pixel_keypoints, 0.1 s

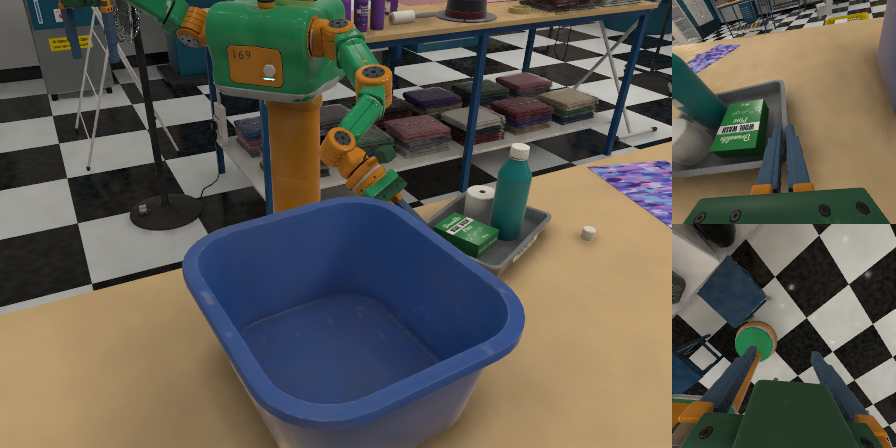R -490 -345 1170, -1 85 52, -95 -17 26, 80. L 159 31 965, 69 71 -11, -62 52 -59, 5. Camera 553, 1 -86 -52

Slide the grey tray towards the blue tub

R247154501 L542450501586534496599514506
